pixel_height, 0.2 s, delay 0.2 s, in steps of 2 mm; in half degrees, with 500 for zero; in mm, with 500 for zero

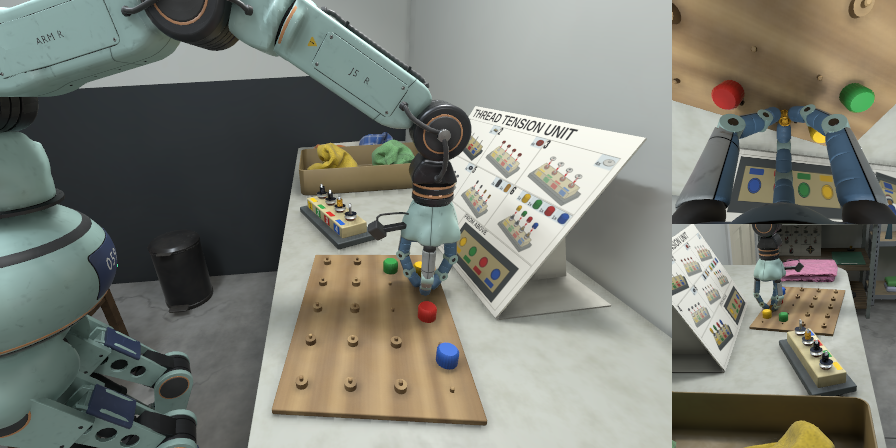R 135 331 458, 0 100 0, 23 0 97, 11, tips 0 -13 147, 13 7 147, -11 6 147. Camera 1118, -2 43 90, 100 5 0

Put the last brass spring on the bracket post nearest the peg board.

R422269404500500500489t500504498i495497497m505497497
